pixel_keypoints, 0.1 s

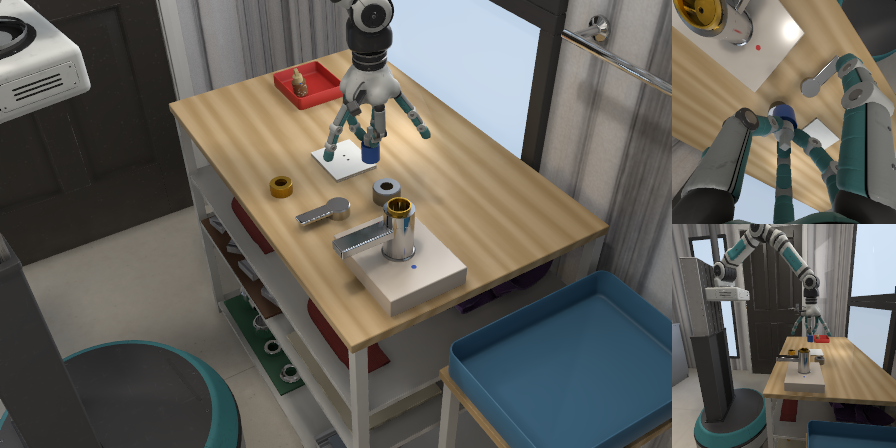R 63 -161 1330, 4 76 65, -32 -61 73, 17, tips 0 -15 144, 90 -29 145, 10 14 146, -10 14 146, -96 -31 142. Base. Camera 937, -4 -76 -65

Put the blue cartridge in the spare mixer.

R544293458546388464541377456t500530476i500500500m481475477r518475478l500500500
